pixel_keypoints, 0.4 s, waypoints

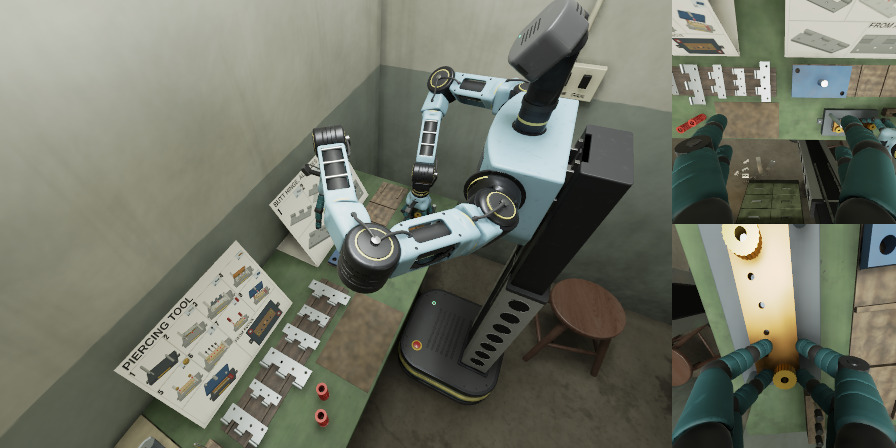R 302 -22 1231, 8 65 75, -81 -40 43, 23, tips 19 -19 131, 19 20 131, -19 20 131, -19 -19 132. L 2 -38 883, 8 65 75, 49 -68 54, 112, tips 19 66 131, 19 -66 131, -19 -66 131, -19 66 131. Base. Camera 1002, -8 -65 -75

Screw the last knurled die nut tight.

R580454504577490506575485502t500521490i500468482m500467481r500534480 L496427500 B500500500
